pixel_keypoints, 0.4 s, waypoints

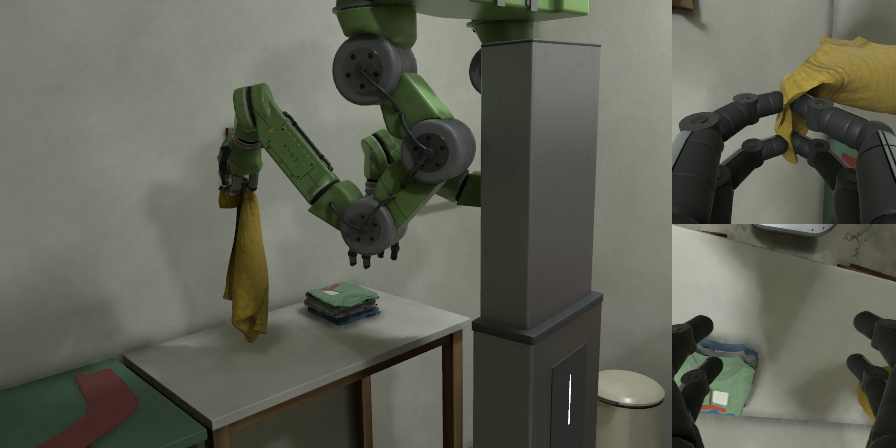R 89 78 1460, -4 99 16, -58 10 -81, 104, tips 18 -60 147, 18 60 147, -18 60 147, -18 -60 147. L -220 -90 1344, -29 49 82, 41 84 -36, 0, tips 19 9 144, 18 -6 143, -18 -3 142, -18 9 146. Base. Camera 579, -4 -98 -20

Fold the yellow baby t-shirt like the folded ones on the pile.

R536475519534546509521551515t500510500i500486500m500486500r500514500 L403387496400441499396430499t500474484i500533477m500531478r500461471
